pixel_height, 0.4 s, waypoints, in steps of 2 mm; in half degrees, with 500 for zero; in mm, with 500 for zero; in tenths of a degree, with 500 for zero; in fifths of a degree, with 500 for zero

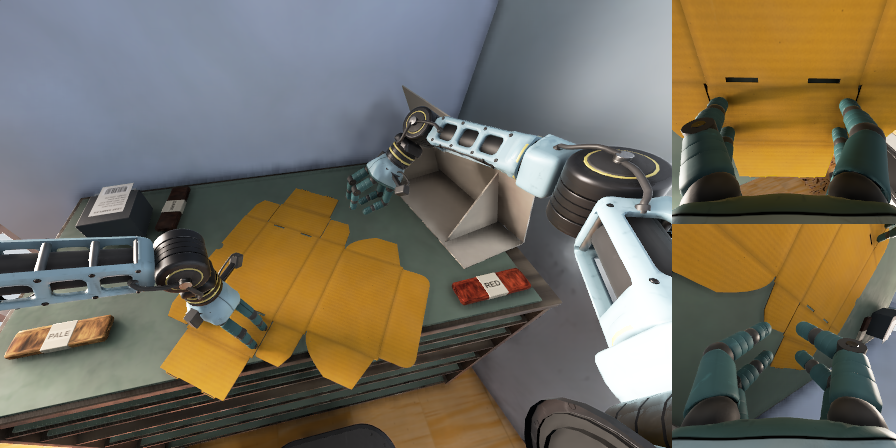R 56 456 481, -56 82 -12, -80 -57 -18, 25, tips 19 -21 131, 19 20 131, -19 21 131, -19 -21 131. L -215 535 215, 0 100 1, 93 0 -37, 112, tips 18 66 131, 19 -67 131, -19 -67 131, -19 66 131. Base. Head -12 48. Camera 1364, 0 74 67, 100 0 0

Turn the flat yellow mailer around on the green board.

R358201454500500500501t500500500i500500500m500500500r500499499 L251334413500460500500t500500500i500503501m500503501r500500500
